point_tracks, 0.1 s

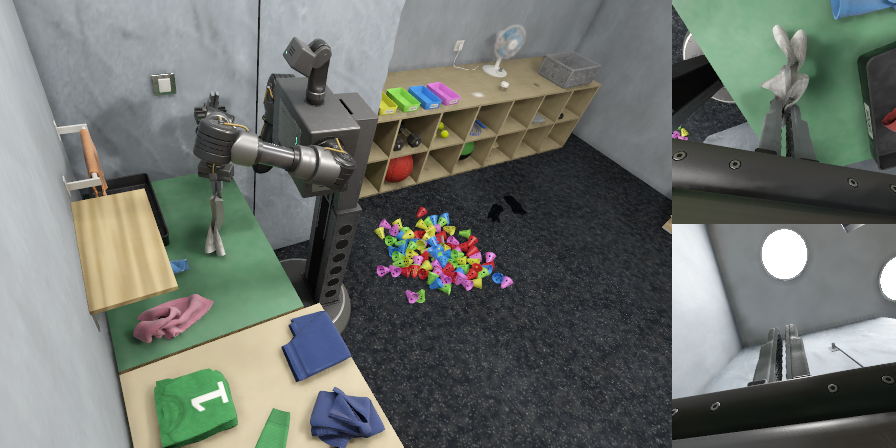R -424 -447 1480, 35 -49 -79, 85 -19 49, 6. L -422 -114 1511, -15 71 69, -98 -19 -2, 7. Base. Camera 2058, 15 -71 -69
0: (209.3, 118.5, 1.576)
1: (209.7, 94.9, 1.474)
2: (217.1, 94.6, 1.487)
10: (214.8, 163.8, 1.428)
11: (212.7, 190.2, 1.511)
12: (220.1, 191.6, 1.511)
base: (0.000, 0.000, 0.000)

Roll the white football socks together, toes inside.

0: (209.3, 118.5, 1.575)
1: (209.3, 94.9, 1.473)
2: (217.3, 94.6, 1.487)
10: (214.8, 163.8, 1.428)
11: (212.7, 190.2, 1.511)
12: (220.1, 191.7, 1.511)
